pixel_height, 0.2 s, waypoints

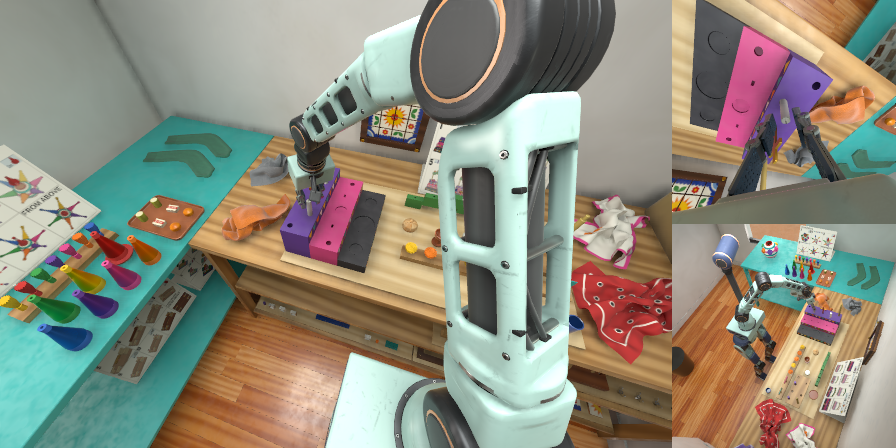R -75 545 514, -11 96 26, -91 0 -41, 32. Base. Camera 751, 0 79 62, 100 0 0

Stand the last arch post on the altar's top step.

R333198227499500500500 B500500500
